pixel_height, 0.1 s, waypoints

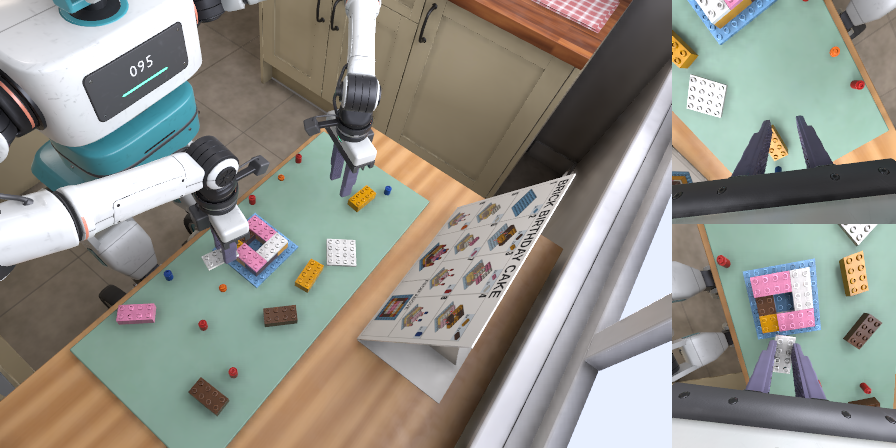R -121 781 422, -1 100 0, 55 0 -83, 24. L 105 799 616, 0 100 0, -44 0 90, 40. Base. Camera 866, 10 84 53, 99 -12 0

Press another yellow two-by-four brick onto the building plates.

R235231080501477499476 L356183063500474500501 B500500500
